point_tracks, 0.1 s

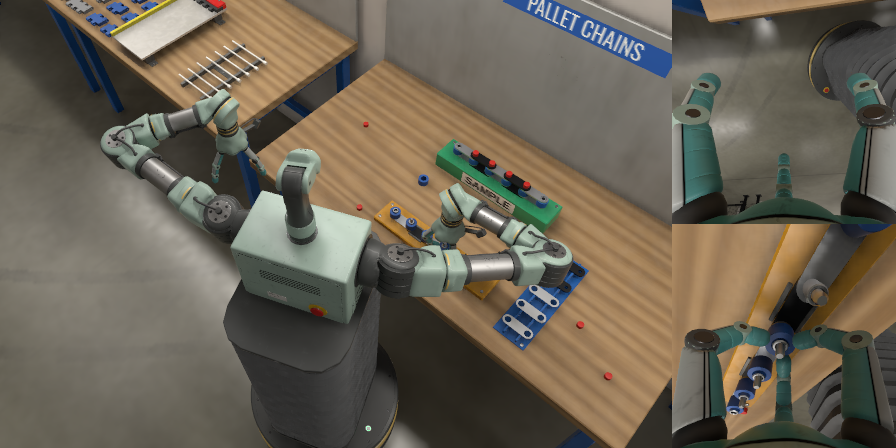R 319 71 1660, 2 55 83, -71 60 -38, 27, tips 0 -25 132, 16 10 132, -17 10 132. L -295 -178 1688, 4 56 83, 94 27 -23, 142, tips 0 82 147, 71 -41 147, -71 -41 147. Base. Camera 2294, -4 -56 -83
0: (448.5, 224.7, 1.560)
1: (447.5, 242.1, 1.669)
2: (437.5, 251.9, 1.651)
3: (0.000, -0.025, 0.132)
4: (0.016, 0.010, 0.132)
5: (-0.017, 0.010, 0.132)
10: (229.5, 136.4, 1.589)
11: (261.6, 170.5, 1.670)
12: (213.4, 157.4, 1.707)
13: (0.000, 0.082, 0.147)
14: (0.071, -0.041, 0.147)
15: (-0.071, -0.041, 0.147)
base: (0.000, 0.000, 0.000)

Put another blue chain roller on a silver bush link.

0: (448.4, 225.4, 1.562)
1: (445.9, 244.3, 1.668)
2: (439.0, 250.9, 1.656)
3: (0.000, -0.009, 0.123)
4: (-0.003, -0.001, 0.116)
5: (0.002, -0.001, 0.117)
10: (229.5, 136.4, 1.589)
11: (261.7, 170.5, 1.670)
12: (213.5, 157.4, 1.707)
